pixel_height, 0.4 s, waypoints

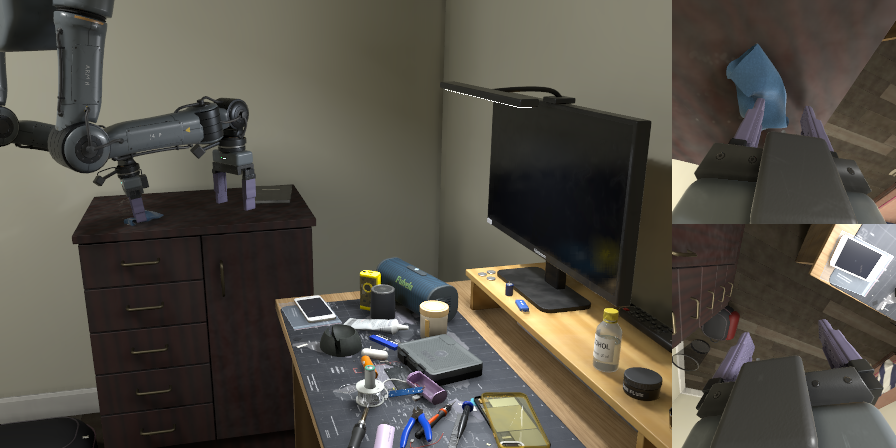R -248 402 1563, 0 100 0, 73 0 -68, 94. L -591 533 1923, 13 99 6, 40 0 -91, 53. Base. Camera 550, 0 28 96, 100 2 0

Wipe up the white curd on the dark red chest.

R234200148 L137194081502500501518 B500500500
